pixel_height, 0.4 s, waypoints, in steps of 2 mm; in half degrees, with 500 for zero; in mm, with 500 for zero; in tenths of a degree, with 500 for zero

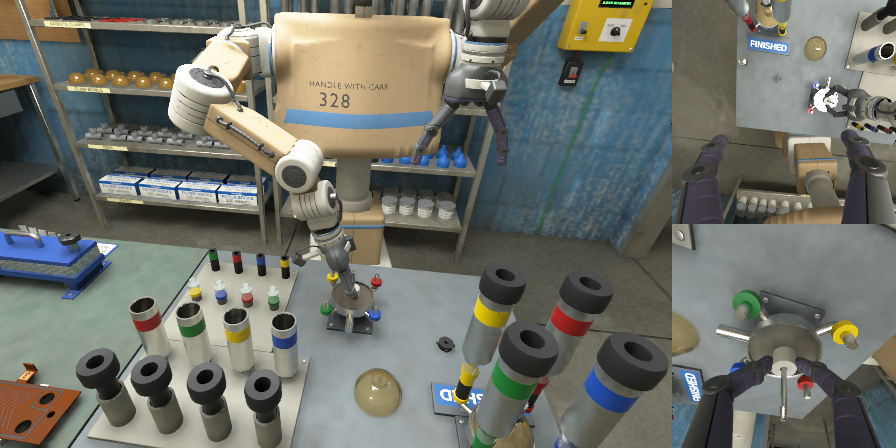R 50 534 581, 34 94 5, -14 0 99, 20, tips 0 -18 145, 0 18 146. L 216 225 574, 0 100 0, -100 0 -4, 126, tips 0 75 146, 0 -74 147. Base. Camera 1357, 1 54 84, 100 -3 0

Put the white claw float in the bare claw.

R351289410500500501505t500497500i500503500 L459156566500500500500 B500500500
